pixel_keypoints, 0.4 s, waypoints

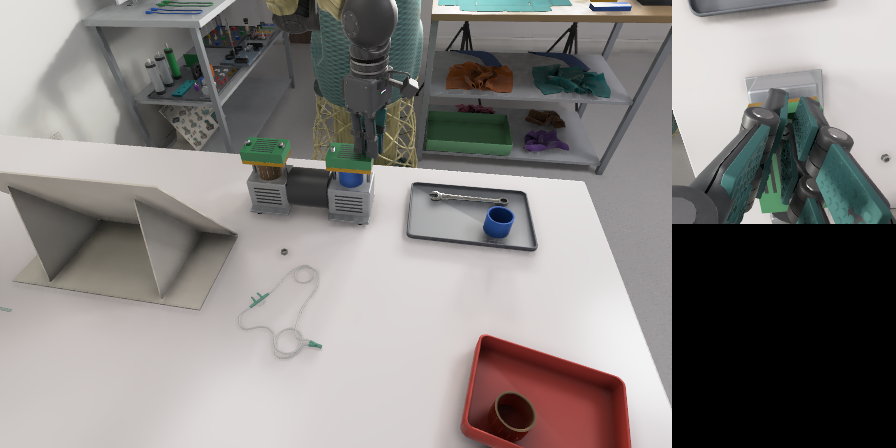R 64 -156 753, 5 71 70, -57 60 -56, 8. Base. Camera 603, -5 -70 -71

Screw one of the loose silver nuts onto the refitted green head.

R532293498537373503526387494 B500500500
